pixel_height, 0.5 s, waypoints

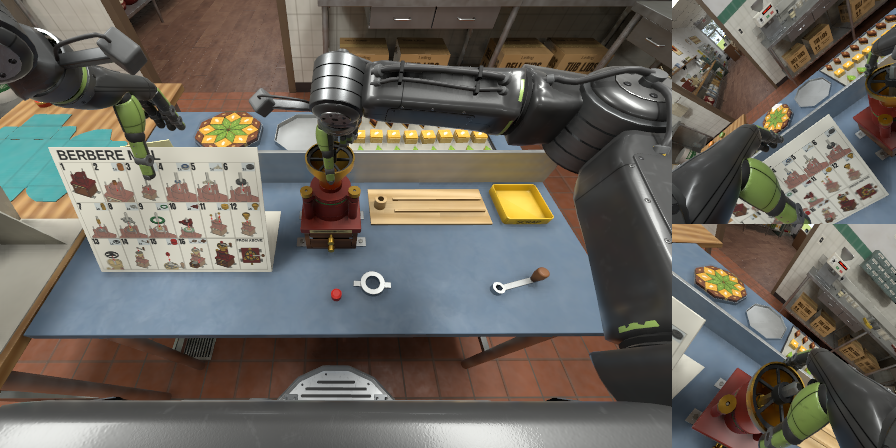R -11 364 423, 1 100 0, -1 0 100, 96, tips 15 -8 124, 24 104 125, 6 102 125, -10 41 64, -21 39 57. L -273 274 347, 0 100 0, 0 0 -100, 96, tips 15 12 123, 21 -106 124, 4 -106 125, -13 -107 122, -28 -104 102. Base. Head 0 54. Camera 617, 0 81 58, 100 0 0

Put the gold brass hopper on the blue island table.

R330151267500500501485t501529503i499485504m500489501r500500495l500500497 L162145342500500500500 B500500500
